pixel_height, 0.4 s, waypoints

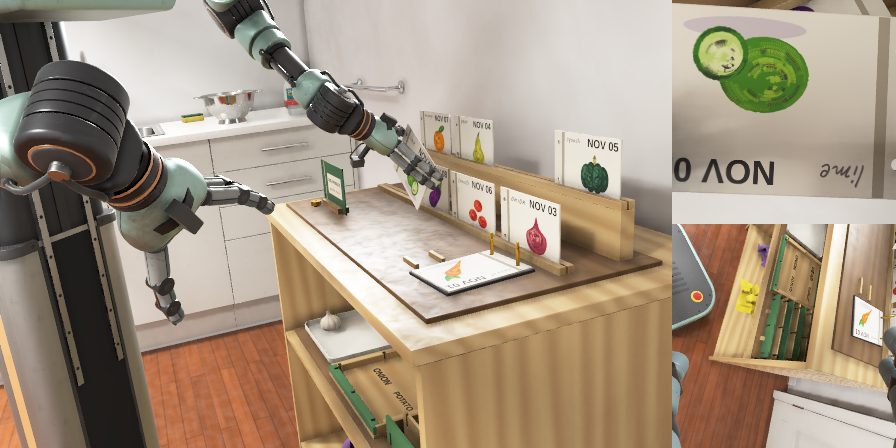R -149 202 620, 22 70 68, 62 -64 45, 126, tips 0 -75 146, 12 74 147, -12 74 147. L 150 237 1246, 73 53 43, -21 -42 88, 126, tips 0 89 137, 12 -87 138, -12 -89 136. Base. Camera 390, -3 28 96, 100 10 0

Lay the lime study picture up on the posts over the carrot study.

R215253188500500500500 L420167152504516558500t500491505i500507504m500508505 B500500499
